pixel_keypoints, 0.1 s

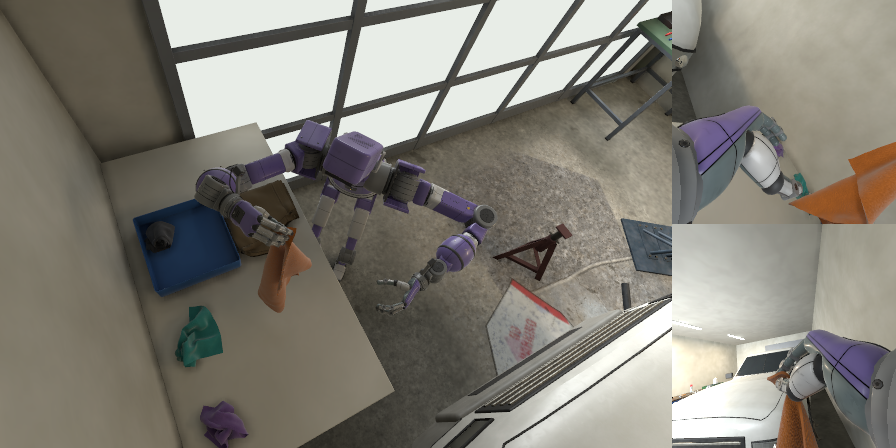R -124 19 937, 85 41 33, 20 33 -92, 0, tips 16 45 122, 22 61 126, 4 56 125, -13 53 122. L 147 233 1249, -100 -8 -3, 6 -88 48, 67, tips 15 -6 124, 21 -88 126, 4 -88 125, -13 -88 122. Base. Camera 1469, 15 -46 -87

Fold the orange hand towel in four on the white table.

R402487503448511504449516505t502517493i498483493m501495498r500500500 L579608500543583502543625498t500500500i500500500m500500500r500500500 B500500500
